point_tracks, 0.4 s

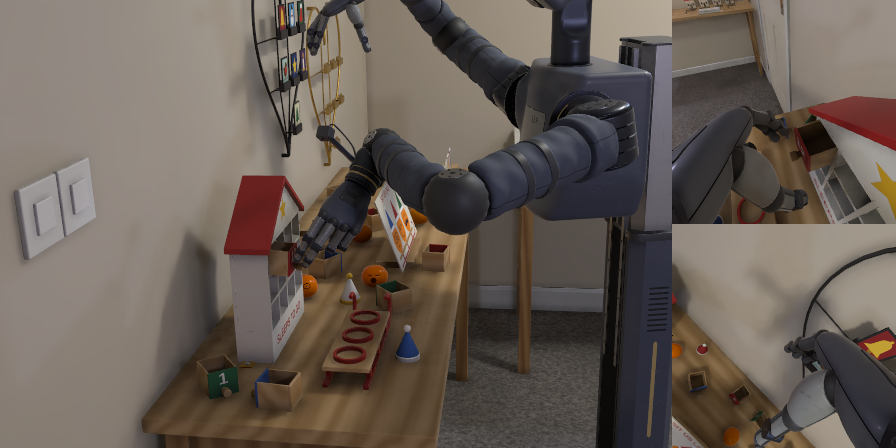R 10 -387 1894, 4 96 29, -100 6 -6, 96, tips 15 -12 123, 21 106 124, 4 106 125, -13 107 122, -28 104 102. L -46 45 1483, -49 80 34, 19 -28 94, 71, tips 15 -4 124, 24 -90 125, 7 -90 125, -10 -41 62, -21 -39 56. Base. Camera 667, -4 -96 -29
0: (337.1, -8.8, 1.859)
1: (365.5, 46.2, 1.897)
2: (313.1, 48.8, 1.890)
3: (0.015, -0.012, 0.123)
4: (0.021, 0.106, 0.124)
5: (0.004, 0.106, 0.125)
6: (-0.013, 0.107, 0.122)
7: (-0.028, 0.104, 0.102)
10: (343.0, 192.6, 1.442)
11: (314.0, 241.0, 1.526)
12: (302.5, 257.5, 1.441)
13: (0.015, -0.004, 0.124)
14: (0.024, -0.090, 0.125)
15: (0.007, -0.090, 0.125)
16: (-0.010, -0.041, 0.062)
17: (-0.021, -0.039, 0.056)
base: (0.000, 0.000, 0.000)

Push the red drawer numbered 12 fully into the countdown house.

0: (336.9, -8.6, 1.860)
1: (365.3, 46.4, 1.898)
2: (312.9, 48.9, 1.891)
10: (329.9, 189.3, 1.468)
11: (302.7, 237.0, 1.553)
12: (290.7, 253.5, 1.467)
13: (0.015, -0.003, 0.124)
16: (-0.010, -0.041, 0.065)
17: (-0.021, -0.039, 0.058)
